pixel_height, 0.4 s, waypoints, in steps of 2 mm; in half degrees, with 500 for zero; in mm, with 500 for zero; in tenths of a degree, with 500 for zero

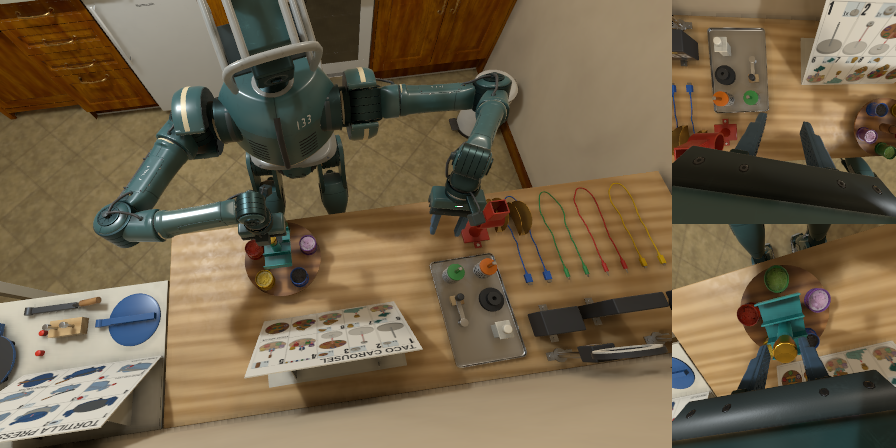R -200 884 301, 0 100 0, 99 0 11, 41. L 248 779 286, -3 94 -33, -100 0 10, 48. Base. Camera 1920, -2 93 36, 100 2 0

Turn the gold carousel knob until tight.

R269238518500398500500 L444228571 B500500500
